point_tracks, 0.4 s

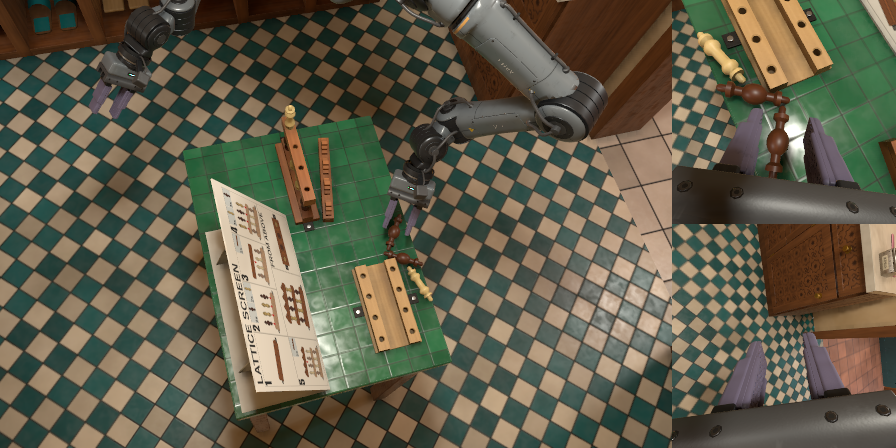R -507 -253 1343, -58 73 37, -61 -8 -79, 38. L 142 3 1406, -27 84 47, -94 -33 5, 42. Base. Camera 2156, 8 -38 -92
0: (128.7, 62.4, 1.299)
1: (116.0, 110.5, 1.366)
2: (91.9, 104.5, 1.320)
10: (414.0, 178.5, 1.349)
11: (383.8, 219.6, 1.408)
12: (409.5, 228.6, 1.404)
base: (0.000, 0.000, 0.000)

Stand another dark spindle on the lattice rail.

0: (128.6, 62.4, 1.299)
1: (115.9, 110.5, 1.366)
2: (91.8, 104.4, 1.320)
10: (412.5, 181.2, 1.364)
11: (382.8, 221.7, 1.422)
12: (408.2, 230.6, 1.419)
